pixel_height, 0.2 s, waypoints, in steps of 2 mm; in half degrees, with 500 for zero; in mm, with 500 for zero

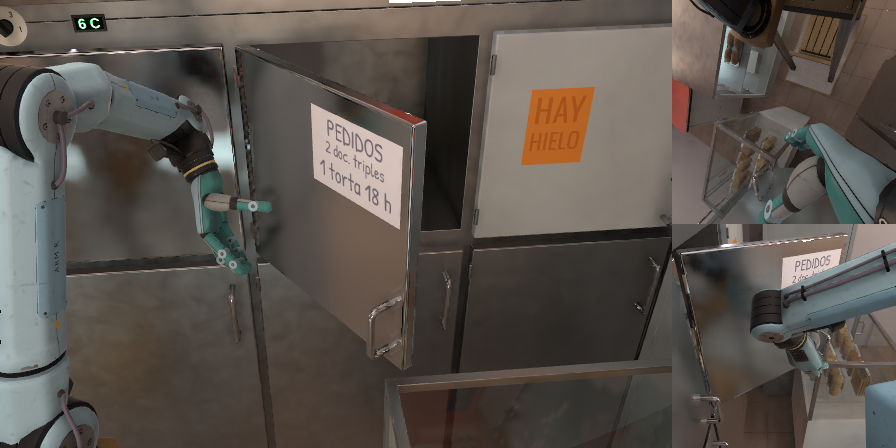R -151 599 901, 87 30 -39, -41 88 -23, 96, tips 15 -12 123, 21 106 124, 4 106 125, -13 107 122, -28 104 102. Camera 1898, -1 54 84, 100 2 0

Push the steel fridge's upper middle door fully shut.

R255237652519512501500
